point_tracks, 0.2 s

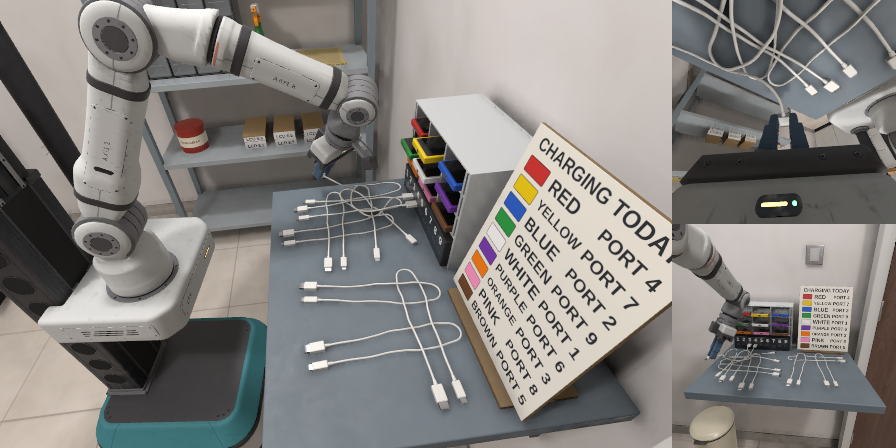R -33 -123 812, -32 44 84, -67 52 -53, 15. Camera 508, -5 -75 -66
0: (338.0, 137.4, 0.712)
1: (326.1, 167.3, 0.821)
2: (315.8, 173.9, 0.803)

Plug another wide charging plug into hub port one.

0: (339.4, 140.8, 0.699)
1: (335.8, 169.0, 0.813)
2: (327.8, 171.1, 0.808)
